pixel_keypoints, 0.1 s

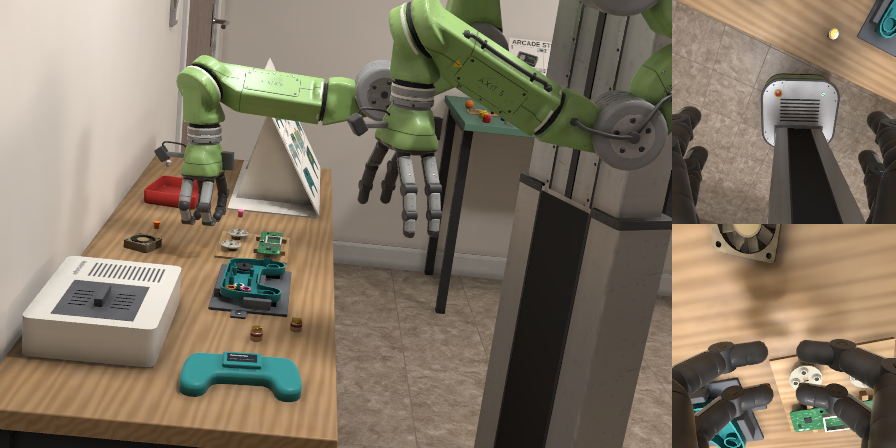R -236 0 1670, -4 96 27, 18 -26 95, 19, tips 18 -18 130, 18 17 130, -18 16 130, -18 -16 130. L 85 -19 1306, -11 95 30, -38 -32 87, 126, tips 18 74 147, 18 -74 147, -18 -74 147, -18 74 147. Base. Camera 1380, 11 -95 -30

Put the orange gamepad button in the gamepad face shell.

R350389525346488526355481522t500501500i500499500m500499500r500501500 L571354500538456500583504500 B500500500
